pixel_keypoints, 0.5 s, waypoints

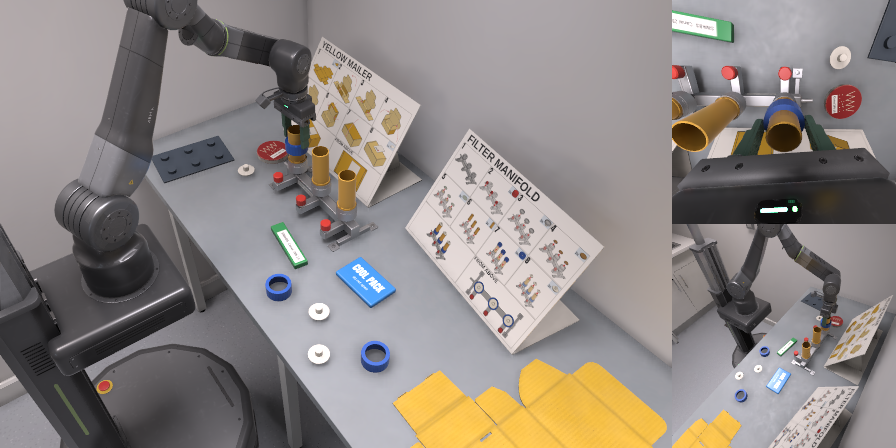R -102 -223 1525, 0 71 71, -66 -53 53, 58. Base. Camera 1087, 0 -70 -71

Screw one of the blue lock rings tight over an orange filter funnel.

R458332520468398521452379517 B500500500
